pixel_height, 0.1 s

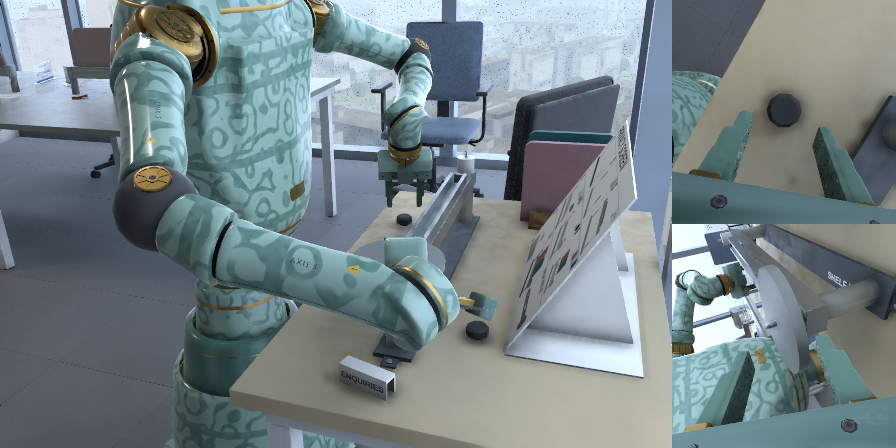R 69 383 747, 4 33 94, -1 94 -33, 54. L 128 496 1320, 2 95 30, 100 0 -6, 53. Base. Camera 559, -2 38 92, 100 4 0

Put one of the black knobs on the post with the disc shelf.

R422255195469485500500 L403199064 B500500500
